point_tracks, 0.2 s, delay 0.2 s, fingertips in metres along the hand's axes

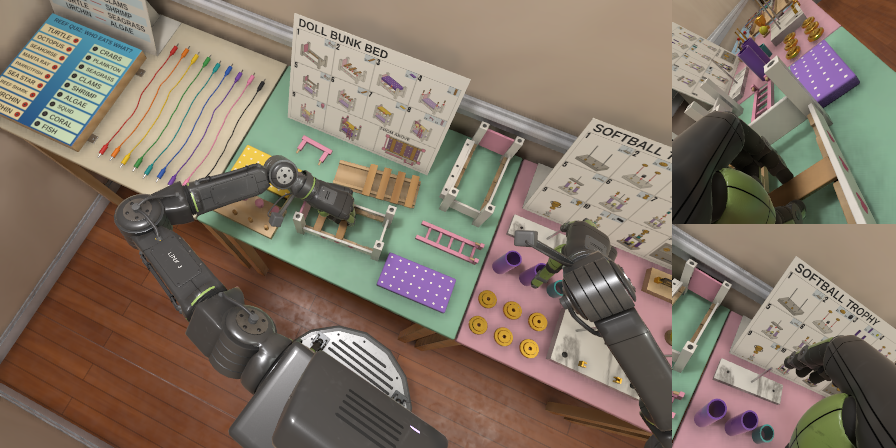R 379 55 756, 1 31 95, 60 -76 25, 96, tips 15 -12 123, 21 106 124, 4 106 125, -13 107 122, -28 104 102. L 20 -6 1079, 26 37 89, -91 -21 36, 7, tips 16 -31 124, 15 -61 125, 6 -46 63, -10 -43 56, -22 -42 51. Base. Camera 1829, -1 -31 -95
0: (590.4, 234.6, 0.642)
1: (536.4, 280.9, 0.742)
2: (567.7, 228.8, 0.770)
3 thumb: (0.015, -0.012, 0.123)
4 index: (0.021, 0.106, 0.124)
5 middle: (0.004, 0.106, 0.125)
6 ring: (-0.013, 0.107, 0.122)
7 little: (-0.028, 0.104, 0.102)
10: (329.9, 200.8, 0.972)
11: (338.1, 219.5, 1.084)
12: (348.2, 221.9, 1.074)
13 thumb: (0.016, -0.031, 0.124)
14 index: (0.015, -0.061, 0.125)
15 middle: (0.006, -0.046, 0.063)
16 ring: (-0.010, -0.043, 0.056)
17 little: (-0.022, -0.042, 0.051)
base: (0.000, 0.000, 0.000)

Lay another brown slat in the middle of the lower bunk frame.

0: (590.4, 234.7, 0.642)
1: (536.3, 280.9, 0.742)
2: (567.7, 228.8, 0.770)
10: (334.9, 201.2, 0.972)
11: (338.6, 220.1, 1.085)
12: (346.2, 222.1, 1.080)
13 thumb: (0.017, -0.042, 0.121)
14 index: (0.017, -0.050, 0.122)
16 ring: (-0.010, -0.044, 0.055)
